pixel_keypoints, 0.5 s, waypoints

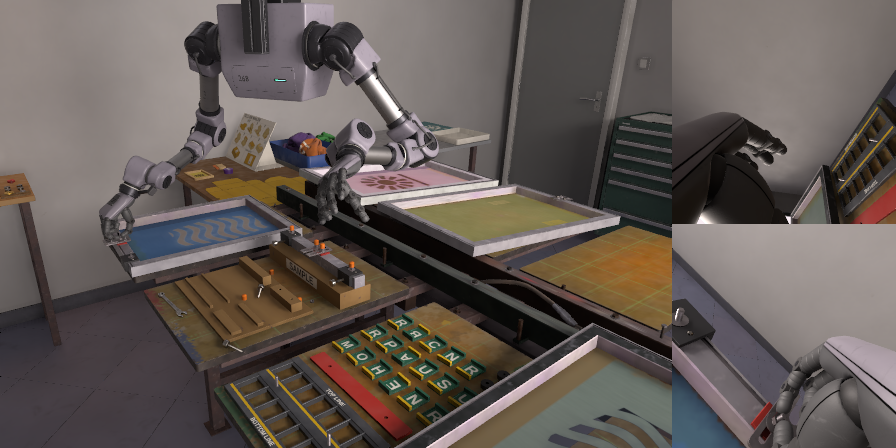R -661 46 1603, 1 93 36, -69 26 -67, 0, tips 15 35 109, 22 55 110, 5 43 74, -11 40 65, -27 37 59. L 19 -16 1098, 29 91 -30, 71 0 70, 96, tips 15 12 123, 26 -105 124, 5 -106 125, -16 -106 122, -40 -102 103. Base. Camera 668, 0 -93 -36

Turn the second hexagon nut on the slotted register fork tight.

R279466503288522497283521508t501505498i500496498m500500495r500500496l500500496 L492413500 B500500500
